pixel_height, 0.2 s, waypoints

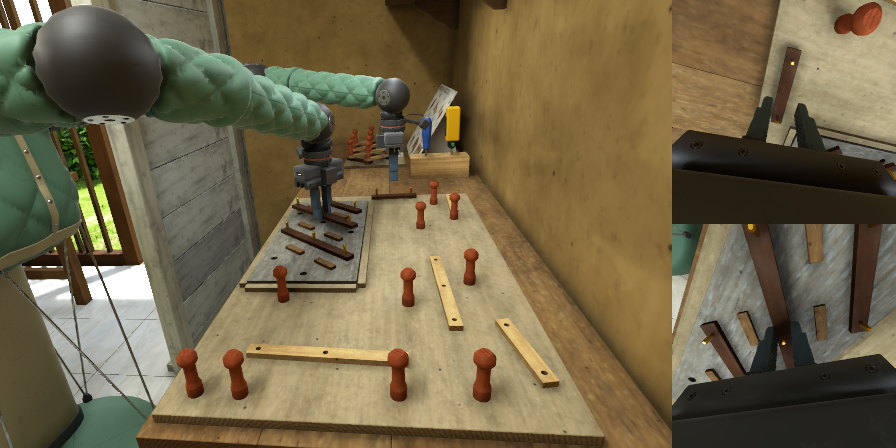R -55 330 901, 0 100 0, 74 0 67, 19. L 138 301 1081, -1 100 0, -7 0 -100, 30. Camera 387, -3 37 93, 100 7 0

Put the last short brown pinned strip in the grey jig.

R322214048500500500481 L393184056500501500500
